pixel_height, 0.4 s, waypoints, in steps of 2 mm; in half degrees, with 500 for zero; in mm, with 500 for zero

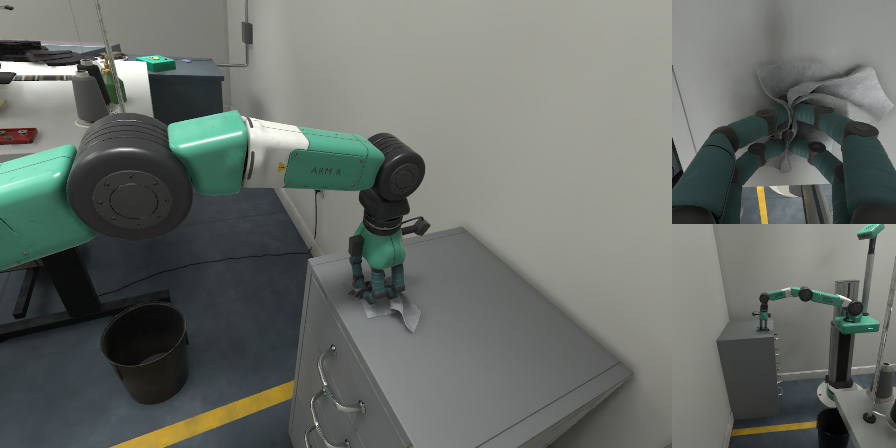R 129 445 434, 11 99 5, 40 0 -92, 0, tips 18 -1 145, 18 15 144, -18 11 143, -18 -7 142. Camera 1239, 8 58 81, 99 -13 0

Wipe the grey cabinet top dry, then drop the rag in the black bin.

R372274397503495494499t500512494i500483494m500488496r500511495
